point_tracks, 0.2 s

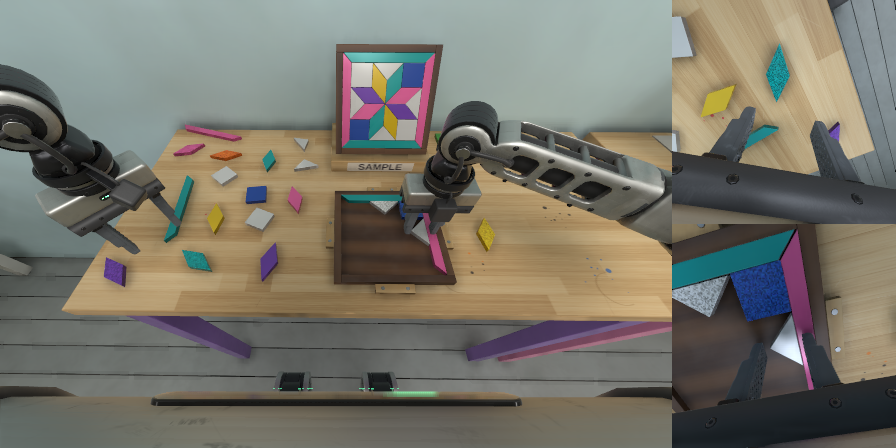R 167 6 480, 0 58 82, 100 1 -1, 38. L -300 13 398, 0 58 82, -66 62 -43, 60. Base. Head 0 55. Camera 1285, 0 -57 -82
0: (441.9, 182.5, 0.382)
1: (405.1, 225.8, 0.480)
2: (434.8, 226.1, 0.479)
10: (91.1, 177.3, 0.300)
11: (126.2, 247.0, 0.381)
12: (174.5, 215.9, 0.415)
base: (0.000, 0.000, 0.000)
head: (0.001, 0.960)

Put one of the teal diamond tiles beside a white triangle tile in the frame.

0: (446.2, 174.5, 0.368)
1: (407.4, 220.8, 0.466)
2: (438.1, 221.1, 0.466)
10: (98.5, 181.3, 0.303)
11: (135.5, 246.4, 0.387)
12: (175.9, 221.2, 0.416)
